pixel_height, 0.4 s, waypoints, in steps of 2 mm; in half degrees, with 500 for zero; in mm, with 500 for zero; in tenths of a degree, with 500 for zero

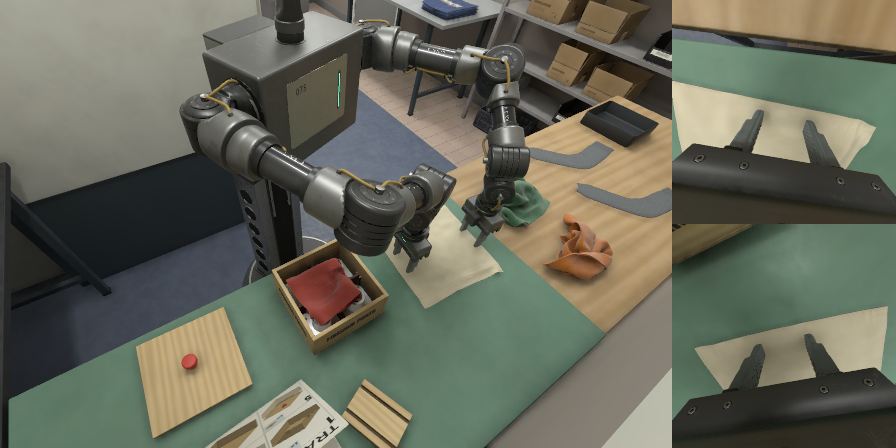R 218 766 513, 0 100 0, -43 0 90, 56. L 440 777 613, 0 100 0, 42 0 -91, 56. Base. Camera 1639, 3 77 64, 100 -4 0

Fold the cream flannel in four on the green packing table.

R402261430500501500500 L470234432500500501500 B500500500
